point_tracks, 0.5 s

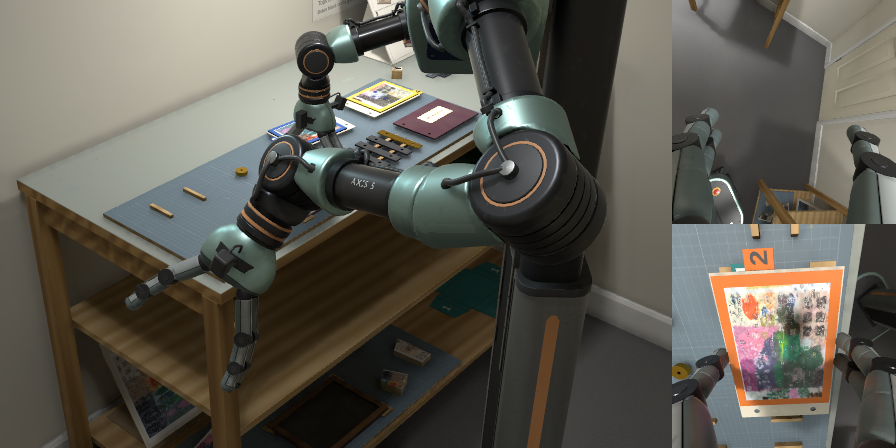R -42 -109 1948, -1 85 52, 76 35 -55, 106, tips 0 -65 146, 12 59 147, -12 59 147. L -174 131 1153, -57 80 16, -79 -59 18, 126, tips 0 75 145, 12 -74 147, -12 -74 147. Base. Camera 1008, 1 -85 -53
0: (313.3, 110.7, 1.886)
1: (289.4, 156.9, 1.983)
2: (338.0, 177.3, 1.913)
3: (0.000, -0.065, 0.146)
4: (0.012, 0.059, 0.147)
5: (-0.012, 0.059, 0.147)
10: (242.3, 253.7, 1.134)
11: (136.9, 298.4, 1.166)
12: (233.0, 376.2, 1.140)
13: (0.000, 0.075, 0.145)
14: (0.012, -0.074, 0.147)
15: (-0.012, -0.074, 0.147)
base: (0.000, 0.000, 0.000)

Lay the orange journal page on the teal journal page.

0: (312.9, 114.9, 1.890)
1: (291.7, 162.0, 1.982)
2: (334.4, 180.1, 1.921)
3: (0.000, -0.053, 0.147)
4: (0.012, 0.051, 0.149)
5: (-0.012, 0.050, 0.148)
10: (242.6, 253.4, 1.134)
11: (137.1, 298.1, 1.167)
12: (233.2, 375.8, 1.141)
